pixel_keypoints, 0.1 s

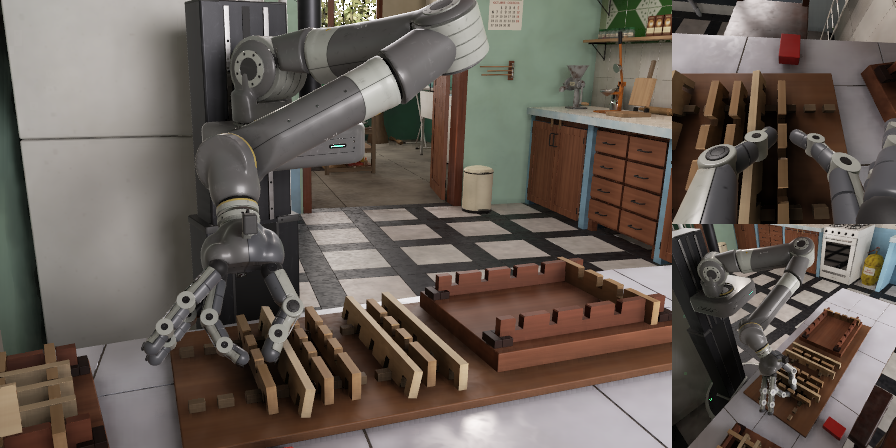R -106 161 800, 17 91 -39, -97 8 -24, 16, tips 0 -21 176, 30 125 157, 0 18 178, -30 125 156. Base. Camera 415, 0 -97 -26

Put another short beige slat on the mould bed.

R408555500428681499407684501t500505500i500500500m500496500r500500500 B500500500
